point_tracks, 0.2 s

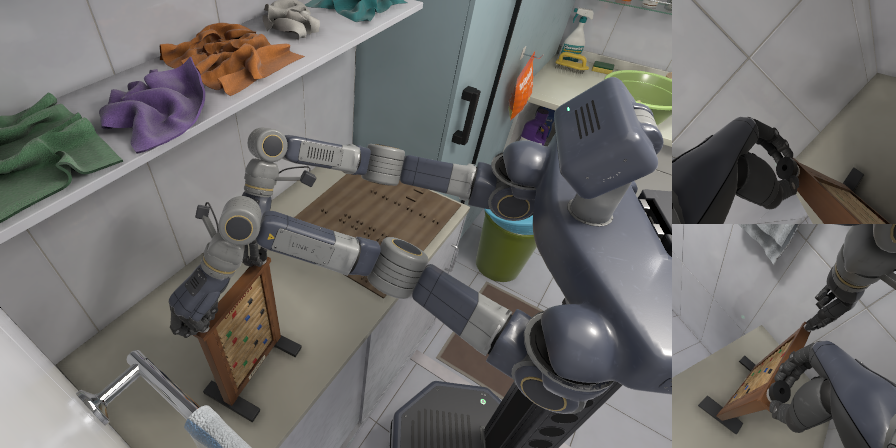R -165 65 944, 0 71 70, -36 66 -67, 22, tips 15 29 124, 24 66 125, 6 65 125, -10 41 58, -21 40 53. L -256 182 825, 0 71 70, 78 -44 45, 22, tips 16 -29 124, 23 -65 125, 6 -66 125, -9 -40 58, -21 -40 53. Base. Camera 1852, 0 -71 -70
0: (251.4, 212.6, 0.860)
1: (263.3, 246.4, 0.958)
2: (254.3, 259.9, 0.931)
3: (0.015, 0.029, 0.124)
4: (0.024, 0.066, 0.125)
5: (0.006, 0.065, 0.125)
6: (-0.010, 0.041, 0.058)
7: (-0.021, 0.040, 0.053)
10: (184.5, 280.2, 0.740)
11: (209.8, 313.5, 0.834)
12: (189.5, 325.4, 0.815)
13: (0.016, -0.029, 0.124)
14: (0.023, -0.065, 0.125)
15: (0.006, -0.066, 0.125)
16: (-0.009, -0.040, 0.058)
17: (-0.021, -0.040, 0.053)
base: (0.000, 0.000, 0.000)

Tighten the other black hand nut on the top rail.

0: (250.9, 212.6, 0.860)
1: (262.6, 249.0, 0.952)
2: (254.5, 256.8, 0.936)
3: (0.017, 0.043, 0.120)
4: (0.022, 0.059, 0.123)
5: (0.006, 0.058, 0.122)
6: (-0.010, 0.041, 0.057)
7: (-0.021, 0.041, 0.052)
10: (184.5, 280.0, 0.740)
11: (207.0, 316.5, 0.829)
12: (192.7, 322.1, 0.820)
13: (0.015, -0.041, 0.121)
14: (0.023, -0.061, 0.124)
15: (0.006, -0.060, 0.123)
16: (-0.010, -0.041, 0.057)
